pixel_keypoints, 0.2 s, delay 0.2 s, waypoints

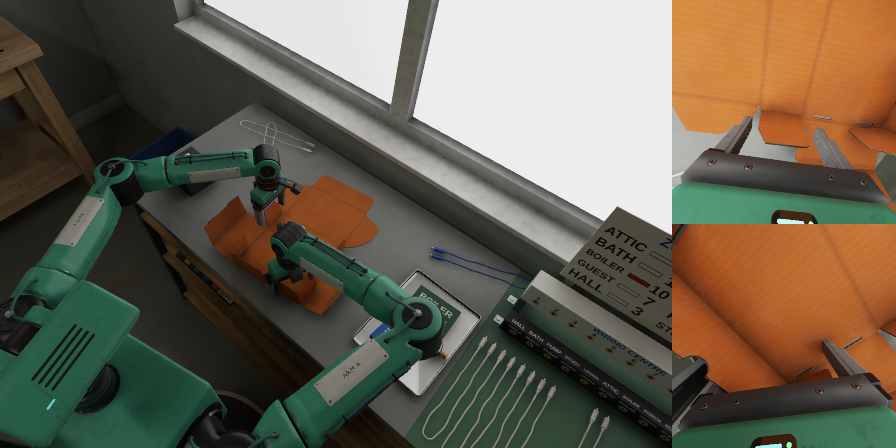R -124 165 1204, -6 61 79, 88 -34 33, 108. L -197 -38 1313, -6 62 78, -56 63 -54, 90. Base. Camera 1888, 4 -59 -80

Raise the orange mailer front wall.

R457555514433604507477578514 L433439503424497502447464502 B500500500
